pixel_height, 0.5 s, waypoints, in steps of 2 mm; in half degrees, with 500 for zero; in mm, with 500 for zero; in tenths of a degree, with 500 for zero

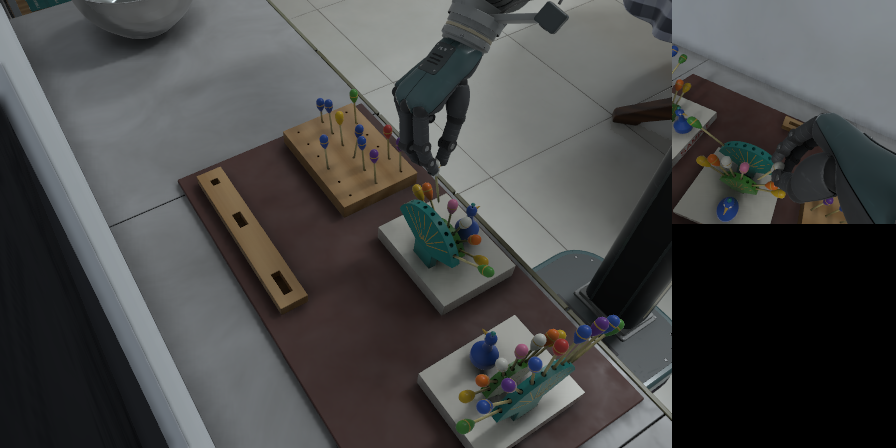R 122 545 528, 11 95 -29, -86 -5 -50, 1, tips 15 40 124, 24 59 126, 6 53 124, -10 43 56, -22 42 51. Base. Camera 1585, 0 79 62, 100 0 0

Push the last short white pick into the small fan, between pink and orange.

R438171511499498500499t502513495i498487495m500499500r500500500l500500500 B500500500
